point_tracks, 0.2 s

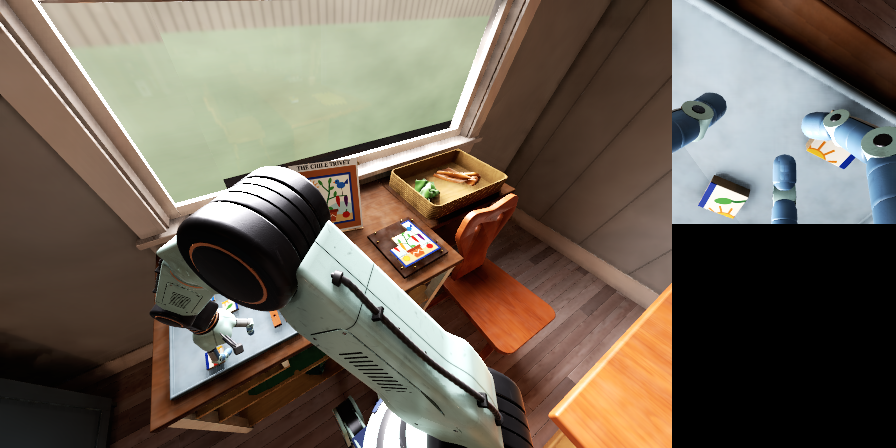R -288 321 613, 3 68 73, -88 36 -30, 50, tips 0 -53 147, 20 12 147, -20 12 146. Base. Camera 717, 0 -69 -72
0: (210.7, 325.1, 0.525)
1: (242.6, 333.8, 0.623)
2: (216.4, 347.0, 0.602)
3: (0.000, -0.053, 0.147)
4: (0.020, 0.012, 0.147)
5: (-0.020, 0.012, 0.146)
base: (0.000, 0.000, 0.000)

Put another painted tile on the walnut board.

0: (190.9, 335.9, 0.512)
1: (225.5, 344.0, 0.610)
2: (197.9, 357.5, 0.588)
5: (-0.019, 0.012, 0.146)
